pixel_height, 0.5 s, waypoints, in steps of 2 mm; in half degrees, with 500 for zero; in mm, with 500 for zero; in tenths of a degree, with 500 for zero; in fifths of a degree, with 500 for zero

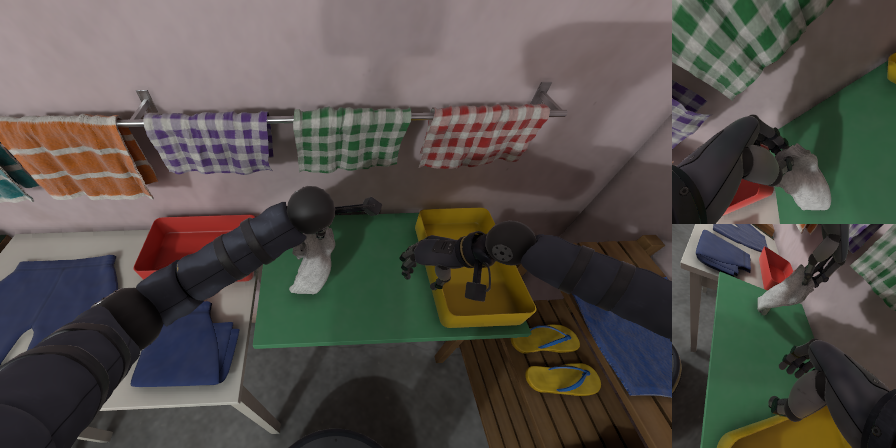R 190 600 342, 0 100 0, -85 0 53, 44, tips 15 18 124, 21 76 126, 4 77 125, -13 77 121, -27 79 109. L -38 537 423, -1 100 2, 13 2 -99, 2, tips 17 -41 122, 21 -59 126, 4 -58 125, -13 -53 121, -28 -54 109. Base. Head 0 50. Camera 1533, 0 77 64, 100 0 0

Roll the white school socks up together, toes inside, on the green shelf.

R420278467500500500499t500500500i500499500m500499501r500500500l500499500 L318219504505500500498t500487495i499512496m501504498r500499501l500500500 B500500500 E501500
